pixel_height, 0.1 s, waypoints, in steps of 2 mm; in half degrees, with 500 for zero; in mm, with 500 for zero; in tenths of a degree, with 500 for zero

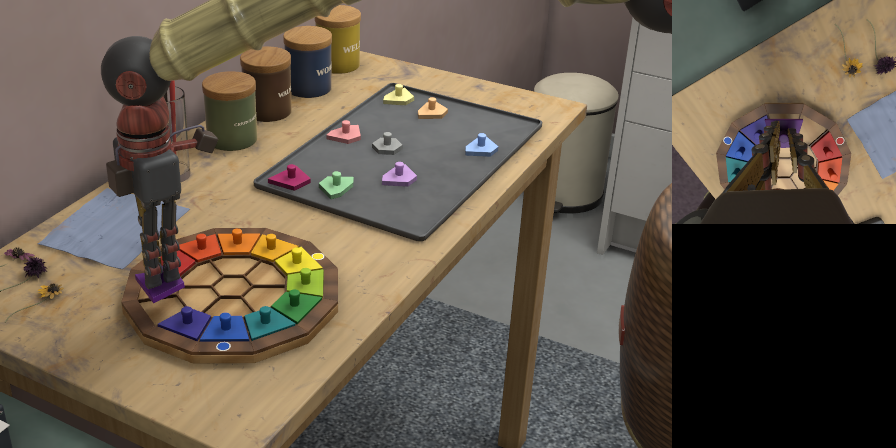R -238 785 1149, -1 100 0, -54 -1 84, 12. Base. Camera 1721, 0 53 85, 100 0 0

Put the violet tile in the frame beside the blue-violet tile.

R156268466500500500488 B500500500
